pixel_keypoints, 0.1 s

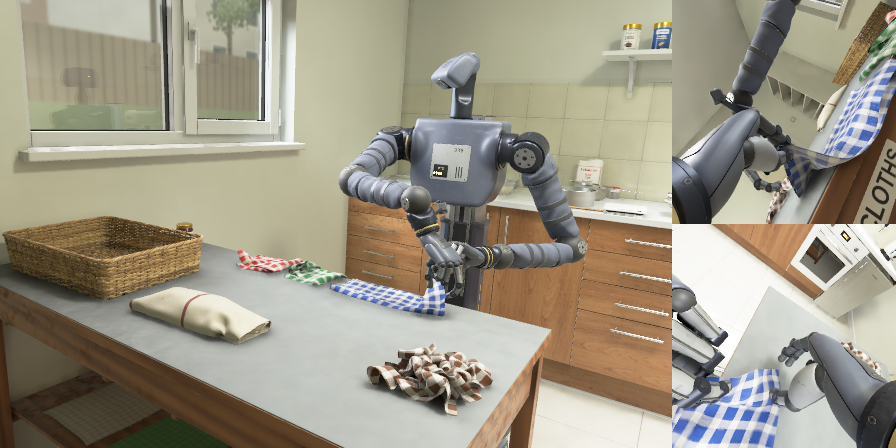R 256 156 1242, -12 94 30, 71 30 -63, 43, tips 15 18 124, 23 76 126, 6 76 125, -10 40 66, -21 39 60. L 269 128 1332, -63 58 -51, 61 78 14, 0, tips 14 -39 125, 23 -51 126, 7 -50 127, -10 -43 56, -22 -42 51. Base. Camera 463, 4 -98 -21

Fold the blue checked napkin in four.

R616528502594590497615602506t500499500i501499500m500500500r500500500l500500500 L624530500t507458477i496520490m496522486r500500500l501501500 B500500500
